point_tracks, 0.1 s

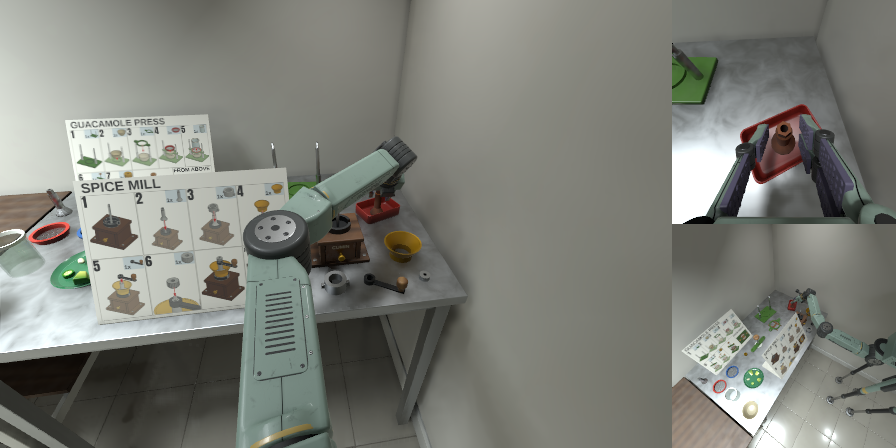R 133 -96 898, -1 22 98, 100 -3 2, 38. Base. Head -7 37. Camera 543, 0 -80 -60
0: (385.4, 177.1, 0.781)
1: (368.9, 192.1, 0.897)
2: (387.7, 191.5, 0.899)
base: (0.000, 0.000, 0.000)
head: (-0.122, 0.638)

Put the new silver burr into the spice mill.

0: (387.0, 165.0, 0.743)
1: (369.5, 182.3, 0.860)
2: (389.2, 181.7, 0.861)
